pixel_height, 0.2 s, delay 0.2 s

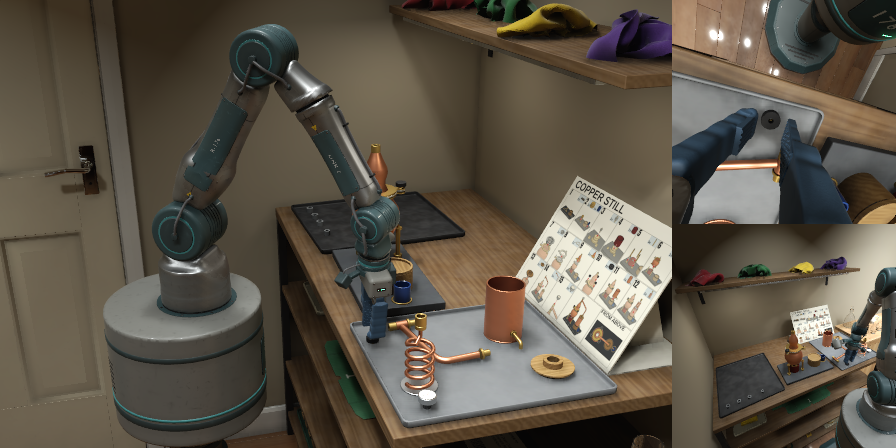R 59 779 1453, -3 98 18, -23 -18 96, 34. Base. Camera 825, -1 36 93, 100 2 0

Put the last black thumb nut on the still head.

R370329026499501501500 B500500500
